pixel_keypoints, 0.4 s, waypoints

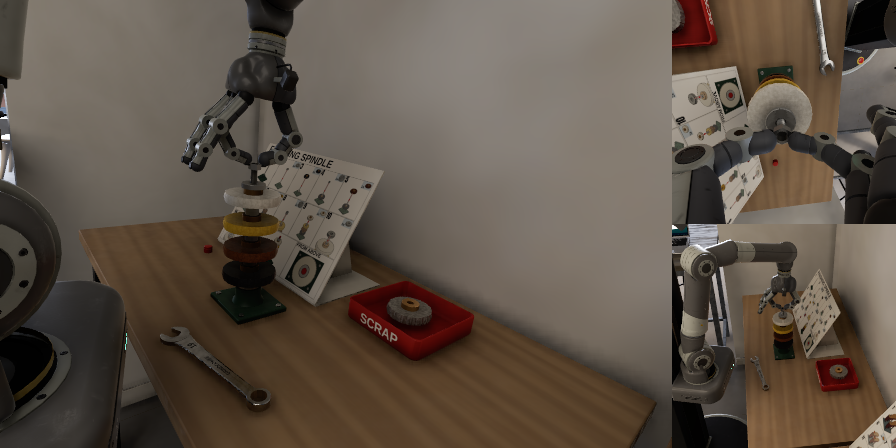R -141 -104 667, -17 96 24, -84 -1 -55, 11, tips 0 -20 158, 30 100 174, 0 15 160, -30 100 173. Camera 374, 11 -95 -28

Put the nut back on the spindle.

R426313506423422501412420510t500503499i500501499m500496498
